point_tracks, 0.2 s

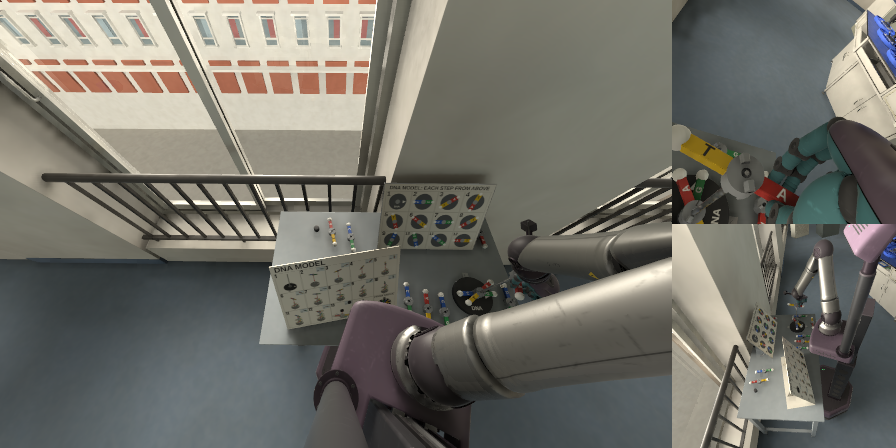R 530 181 646, 2 48 88, 94 28 -17, 10, tips 14 34 124, 23 59 125, 6 59 125, -10 43 56, -22 42 51. Base. Camera 922, 0 -51 -86
0: (553.6, 273.9, 0.541)
1: (513.3, 283.9, 0.648)
2: (524.4, 287.3, 0.643)
3: (0.014, 0.034, 0.124)
4: (0.023, 0.059, 0.125)
5: (0.006, 0.059, 0.125)
6: (-0.010, 0.043, 0.056)
7: (-0.022, 0.042, 0.051)
base: (0.000, 0.000, 0.000)

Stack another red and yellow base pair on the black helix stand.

0: (545.0, 277.3, 0.563)
1: (509.1, 287.0, 0.670)
2: (516.3, 289.2, 0.667)
3: (0.015, 0.044, 0.121)
4: (0.023, 0.053, 0.123)
5: (0.006, 0.054, 0.123)
6: (-0.011, 0.043, 0.056)
